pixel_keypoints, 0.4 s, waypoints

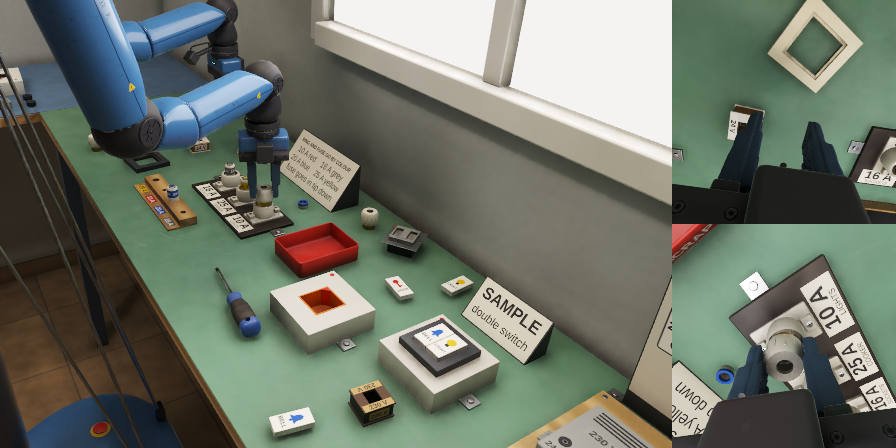R -145 -69 1225, -4 86 50, -98 5 -18, 34. L -270 -292 1497, -4 86 50, 53 45 -72, 38. Base. Camera 635, 4 -86 -50

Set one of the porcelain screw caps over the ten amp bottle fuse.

R426368501442455491412447512 L388250501395328501385317500 B500500500
